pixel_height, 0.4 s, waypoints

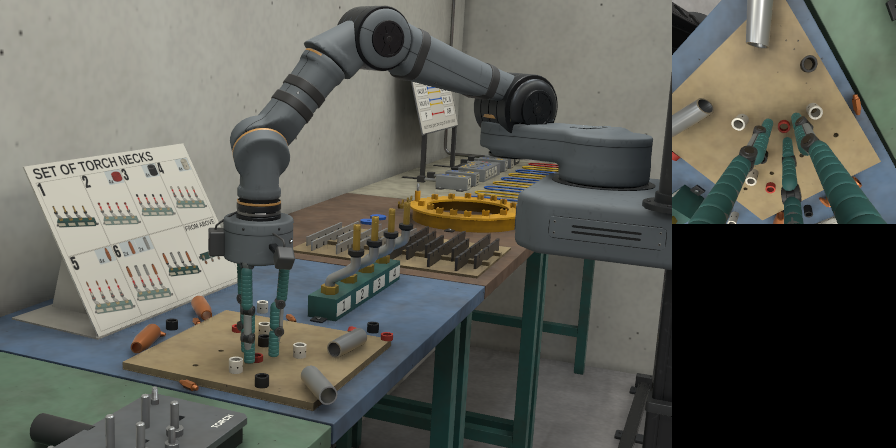R -103 454 1249, 0 100 1, -32 1 -95, 35. Base. Camera 475, 1 21 98, 100 -3 0

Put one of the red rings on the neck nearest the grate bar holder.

R256350016499501501500
